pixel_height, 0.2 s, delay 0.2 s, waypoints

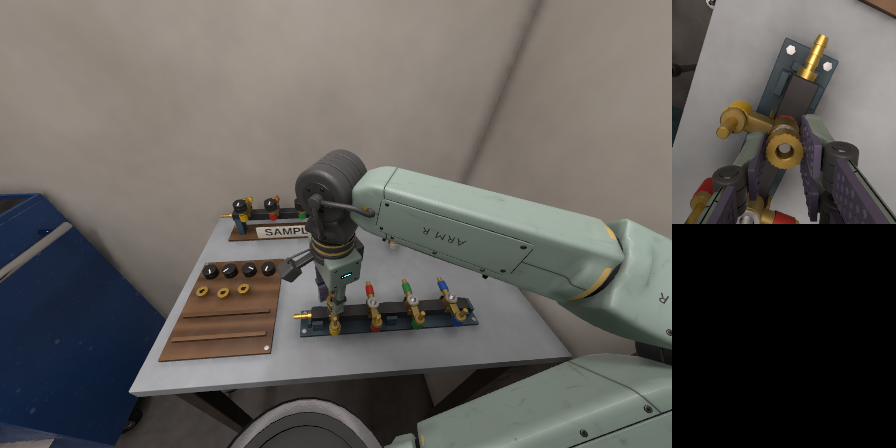R -5 383 237, 0 100 0, -45 0 89, 24. Base. Camera 467, 0 64 77, 100 0 0

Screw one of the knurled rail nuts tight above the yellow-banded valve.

R332297086499604500496 B500500500
